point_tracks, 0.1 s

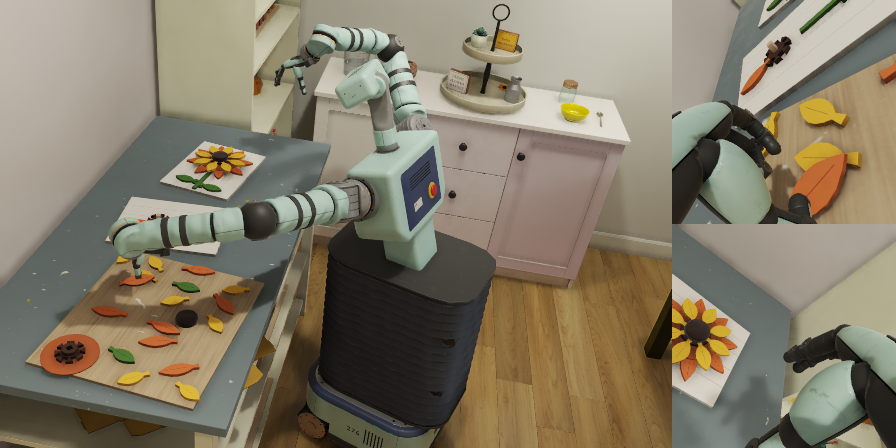R -142 -425 2171, -10 83 56, -86 -35 36, 81, tips 13 -10 103, 18 89 104, 3 90 105. L -494 113 1751, -10 80 59, 25 59 -77, 25, tips 13 -13 90, 13 -65 91, 5 -36 62. Base. Camera 1173, 10 -82 -56
0: (291.8, 49.1, 2.104)
1: (303.1, 90.8, 2.152)
2: (275.9, 81.9, 2.189)
3: (0.013, -0.010, 0.103)
4: (0.018, 0.089, 0.104)
5: (0.003, 0.090, 0.105)
10: (134.5, 230.1, 1.680)
11: (138.2, 274.0, 1.733)
12: (137.5, 262.5, 1.768)
13: (0.013, -0.013, 0.090)
14: (0.013, -0.065, 0.091)
15: (0.005, -0.036, 0.062)
base: (0.000, 0.000, 0.000)

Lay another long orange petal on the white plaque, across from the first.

0: (291.7, 49.1, 2.104)
1: (303.0, 90.8, 2.152)
2: (275.8, 82.0, 2.189)
10: (132.0, 237.1, 1.679)
11: (137.9, 278.6, 1.742)
12: (136.3, 266.0, 1.774)
14: (0.014, -0.066, 0.091)
15: (0.005, -0.036, 0.063)
